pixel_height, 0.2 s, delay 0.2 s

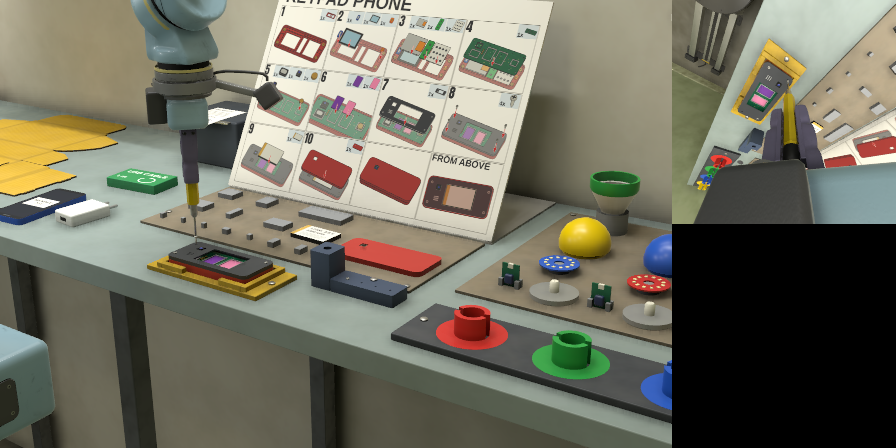R -170 315 1065, 0 100 -1, -20 1 98, 12. Base. Camera 421, -1 34 94, 100 2 0

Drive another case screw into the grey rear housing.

R190172104500500500488
